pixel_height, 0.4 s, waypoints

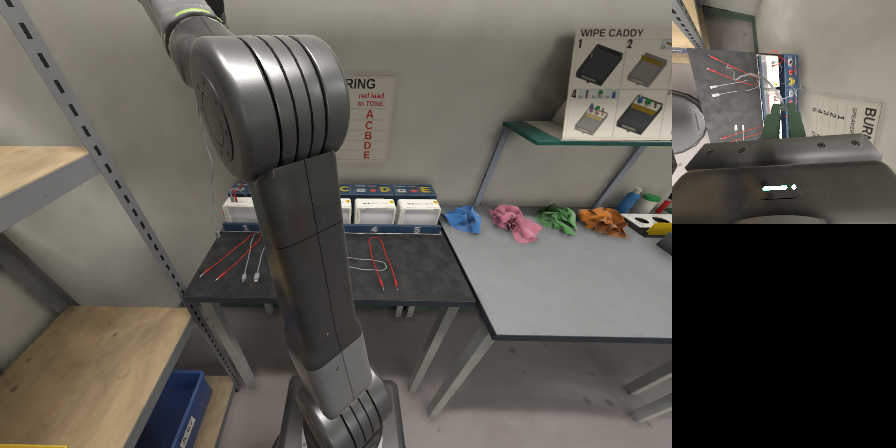R -260 105 631, -23 86 46, -3 -48 88, 11. Base. Head 3 38. Camera 623, 0 62 79, 100 0 0

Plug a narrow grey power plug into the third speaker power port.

R218086518500500500489 B500500500
